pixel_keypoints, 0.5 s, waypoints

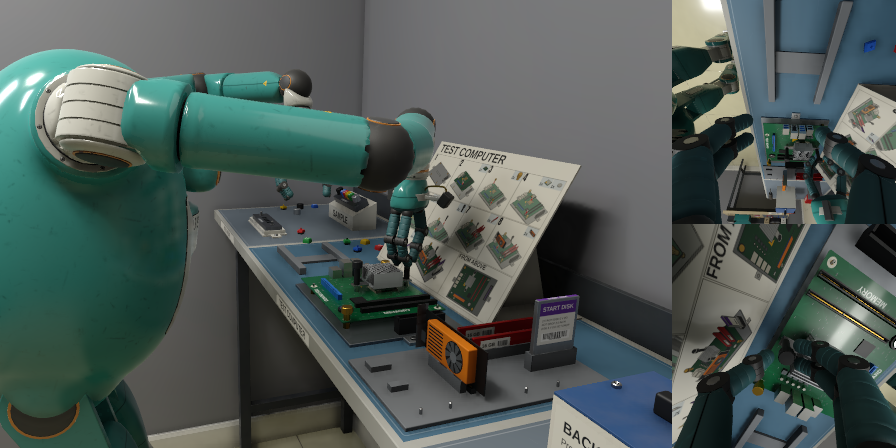R 133 60 1048, -2 97 23, -61 17 -78, 21, tips 0 -19 146, 12 18 146, -12 18 147. L -61 -70 1204, 11 98 -13, 94 -6 34, 68, tips 0 43 145, 12 -42 147, -12 -42 147. Base. Camera 1223, 2 -97 -23

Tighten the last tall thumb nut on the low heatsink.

R573450500565542499574550500t500500499i500500500m500500500 L464368500491448501449451499t500500500m500499500 B500500500
